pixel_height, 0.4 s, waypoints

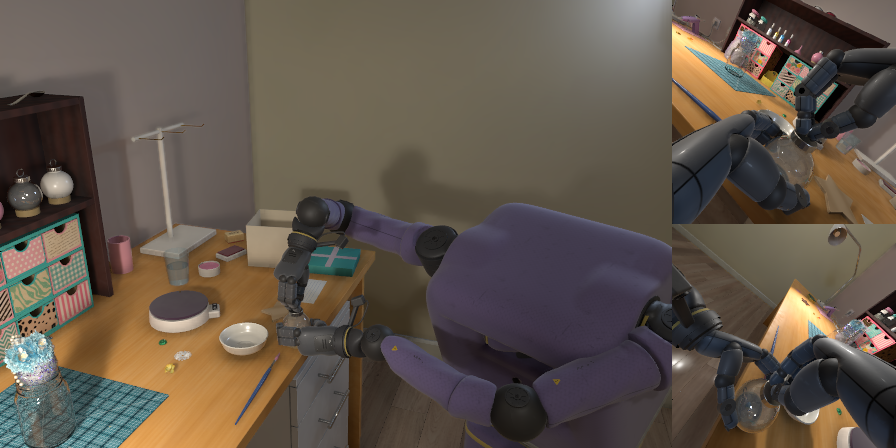R -86 584 1058, -3 100 -5, -48 -6 -88, 0, tips 18 34 104, 26 45 107, 7 45 107. L -81 641 1059, -45 26 85, 88 0 47, 59, tips 17 -4 106, 26 -78 107, 7 -78 107. Camera 682, 0 36 93, 100 0 0

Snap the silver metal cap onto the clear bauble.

R293307088502500499501t500510496i500491496m500495498 L296326041500500500485t500492501i500507500m500504500
